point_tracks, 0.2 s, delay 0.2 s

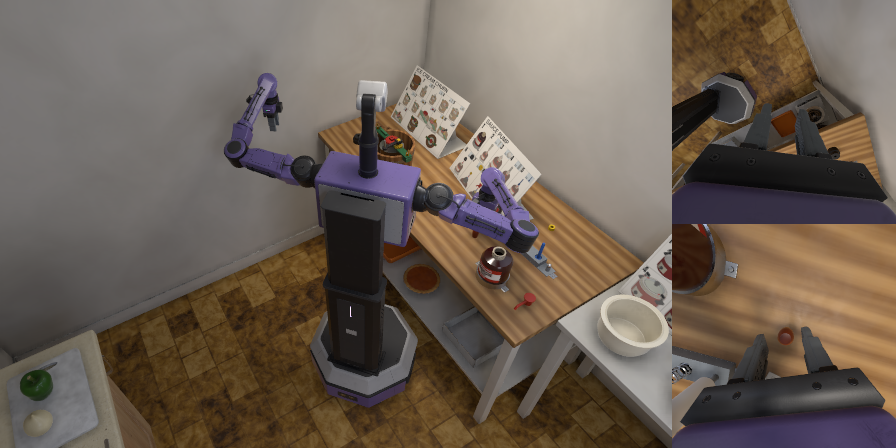R 578 -2 1973, -11 82 56, -82 -39 42, 48. L -271 -433 2133, 4 69 73, 18 -72 67, 35. Base. Camera 2335, -4 -69 -73
0: (485.4, 197.4, 1.906)
1: (484.9, 225.9, 1.958)
2: (469.2, 219.3, 1.987)
10: (269.6, 100.8, 2.046)
11: (275.0, 120.9, 2.151)
12: (271.7, 128.3, 2.114)
base: (0.000, 0.000, 0.000)

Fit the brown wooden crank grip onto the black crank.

0: (483.6, 205.3, 1.936)
1: (483.2, 233.1, 1.989)
2: (467.7, 226.5, 2.017)
10: (269.7, 100.8, 2.046)
11: (275.1, 120.9, 2.152)
12: (271.8, 128.2, 2.115)
